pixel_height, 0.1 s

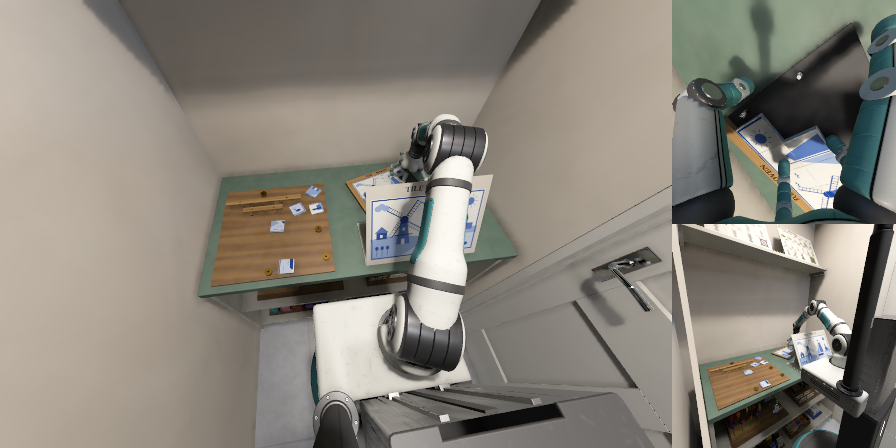R 330 739 768, 5 98 19, -91 12 -40, 115, tips 0 -65 147, 113 -37 129, 39 53 147, -38 53 147, -113 -37 129. Base. Head -8 56. Camera 778, 0 83 56, 100 0 0

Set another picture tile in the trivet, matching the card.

R407174044500500500499t500500500i500500500m499500500r500500500l500500500 B500500500 E500500
